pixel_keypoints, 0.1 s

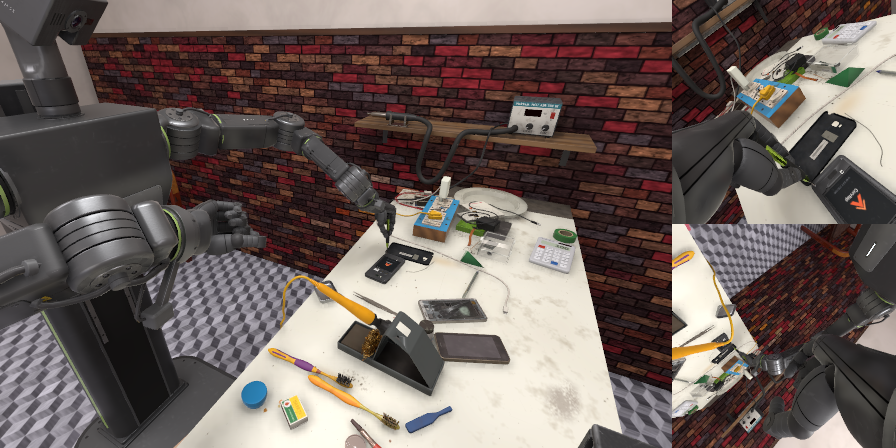R -102 18 471, 89 1 46, -46 -15 88, 16, tips 14 20 91, 14 59 92, 5 37 62, -8 34 56, -18 33 50. L 148 25 955, 15 90 40, -73 38 -57, 0, tips 14 -29 104, 14 -46 106, 5 -38 53, -8 -34 48, -17 -32 45. Camera 558, 0 -88 -48

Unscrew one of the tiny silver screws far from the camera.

R332518500430521505425515496t500499500i501500500m500499500r500500500l501500500 L547456494549514500552511497t502480492i504521490r500500500l500499500
